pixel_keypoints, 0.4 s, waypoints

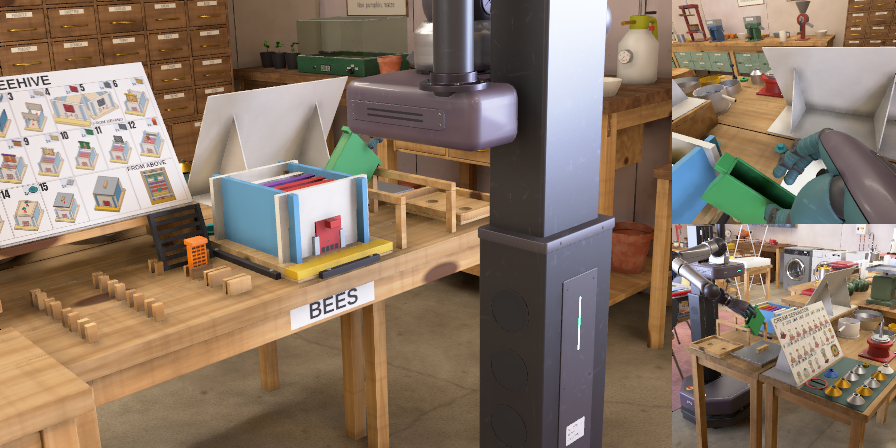R 62 -179 1795, -48 86 -19, -71 -26 65, 27, tips 15 26 125, 24 68 126, 6 69 125, -10 40 66, -21 39 59. Base. Camera 501, -5 -96 -28

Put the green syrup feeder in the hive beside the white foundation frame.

R552310499533381501520376498t499502500i500496500m500493500r500501499l500500500 B500500500
